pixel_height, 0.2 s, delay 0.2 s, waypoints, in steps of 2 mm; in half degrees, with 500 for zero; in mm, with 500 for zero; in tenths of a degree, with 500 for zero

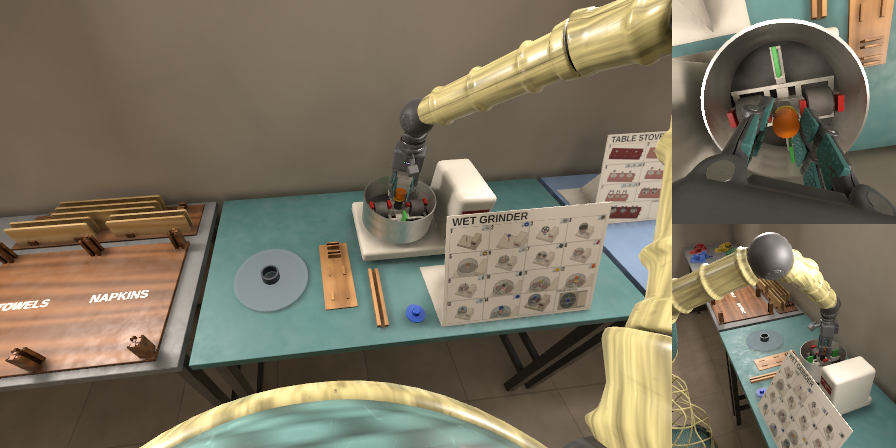R 194 581 689, -1 100 0, -94 -1 34, 38. Base. Camera 1616, 0 72 69, 100 0 0

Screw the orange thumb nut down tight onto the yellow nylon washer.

R400190518500534500487 B500500500
